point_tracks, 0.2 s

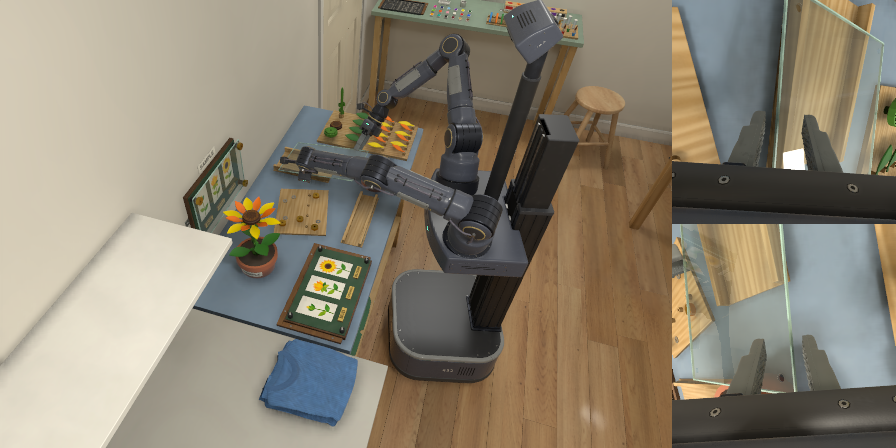R 93 -314 2050, -50 81 30, 36 -12 93, 33. L -115 -205 1969, -7 11 99, 22 -97 12, 34. Base. Camera 1335, 2 -69 -72
0: (372.8, 121.2, 2.014)
1: (355.6, 146.5, 2.025)
2: (359.7, 146.8, 2.075)
10: (306.3, 164.3, 1.850)
11: (307.5, 164.6, 1.972)
12: (304.4, 177.6, 1.966)
base: (0.000, 0.000, 0.000)

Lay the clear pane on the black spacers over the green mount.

0: (372.1, 122.2, 2.016)
1: (355.2, 147.6, 2.031)
2: (358.7, 147.7, 2.073)
10: (306.2, 164.6, 1.855)
11: (307.2, 165.8, 1.977)
12: (304.6, 176.9, 1.971)
